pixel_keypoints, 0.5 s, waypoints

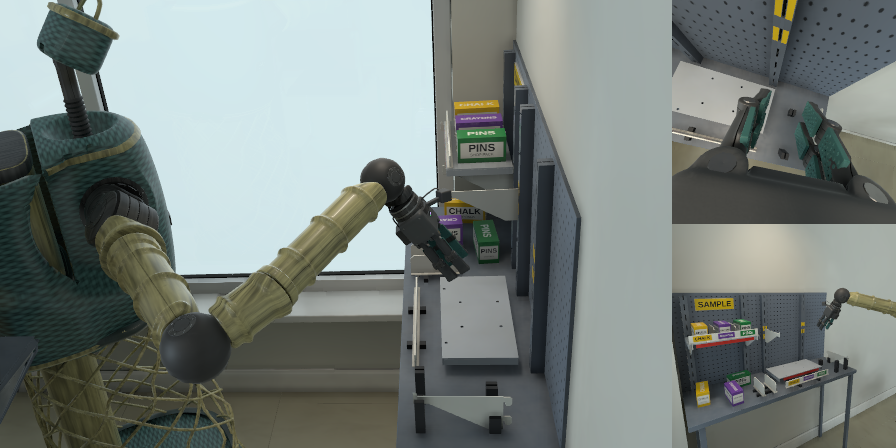R 238 76 1544, 65 69 32, -9 49 -87, 44. Base. Camera 1898, -9 -87 -48

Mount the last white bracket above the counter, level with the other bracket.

R573639478609683479611714478 B500500500
